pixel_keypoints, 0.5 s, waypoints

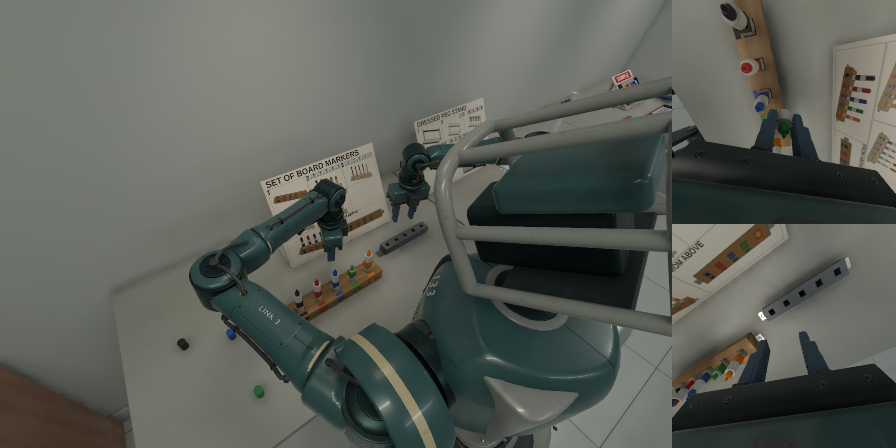R 206 -24 927, 0 70 71, 96 -19 19, 42. L -16 81 840, 0 71 71, -17 -70 70, 21. Base. Camera 811, 0 -71 -71

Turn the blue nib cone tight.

R578447541565498528576483548 L517509522514546516517559524 B500500500
